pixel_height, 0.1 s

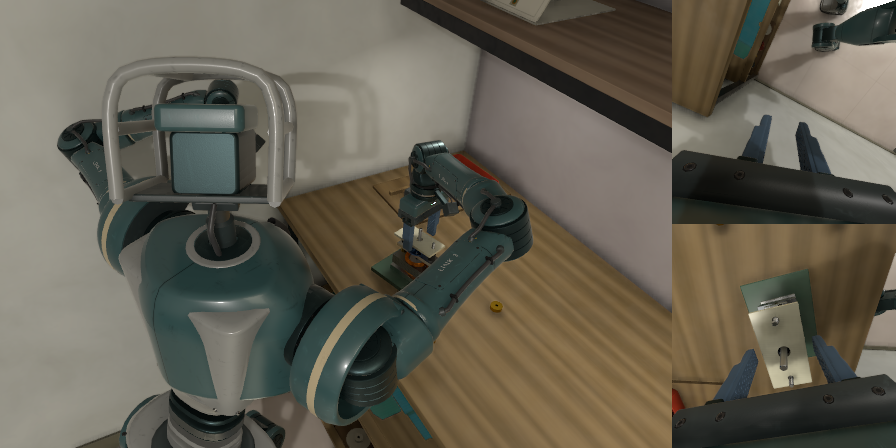R 192 803 970, 0 100 0, -74 0 -67, 69. L -224 709 1037, 0 100 0, -75 0 -66, 32. Base. Camera 930, 0 62 78, 100 -1 0

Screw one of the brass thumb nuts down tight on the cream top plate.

R420230145 L233183221 B500500500
